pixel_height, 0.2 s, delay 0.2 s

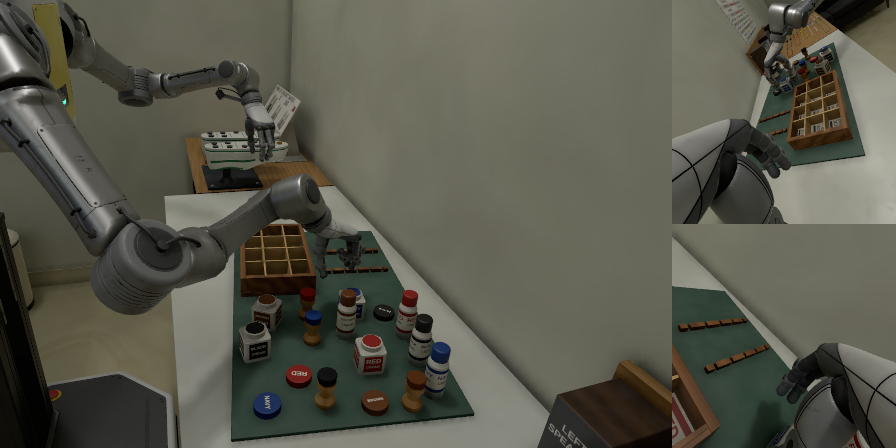R 41 532 896, 5 100 3, 84 -5 55, 55, tips 13 15 134, 25 86 135, 7 86 135, -11 44 71. L -210 425 1369, 0 100 0, -64 0 77, 60, tips 12 -13 134, 26 -89 136, 7 -89 135, -11 -44 71. Base. Camera 636, 3 43 90, 100 -7 0

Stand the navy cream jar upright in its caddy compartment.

R353278102499543502501t499500500i500500500m500500500r500500500 L257152211500500500501t500500500i500500500m500500500r500500500 B500500500
